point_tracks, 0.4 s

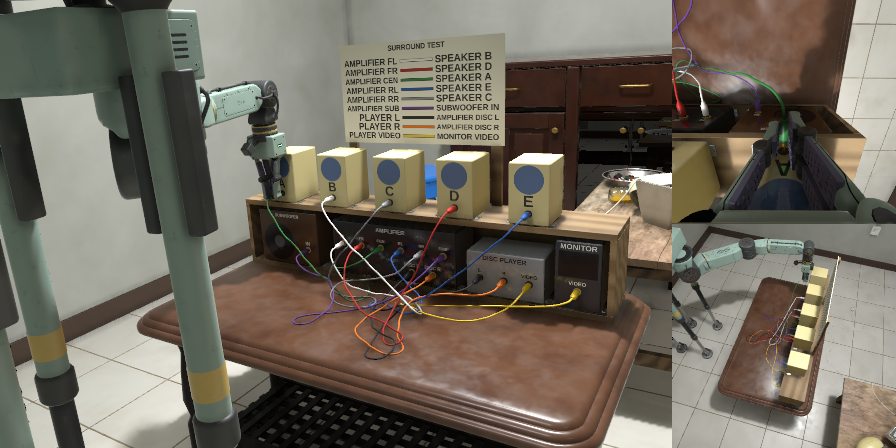R -161 -84 1554, 10 94 32, -83 -9 55, 10. Base. Camera 562, -8 -96 -28
0: (265.8, 144.2, 1.516)
1: (277.0, 190.6, 1.546)
2: (267.8, 189.8, 1.563)
base: (0.000, 0.000, 0.000)

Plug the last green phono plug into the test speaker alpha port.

0: (268.6, 142.9, 1.524)
1: (278.1, 189.0, 1.557)
2: (272.1, 188.5, 1.568)
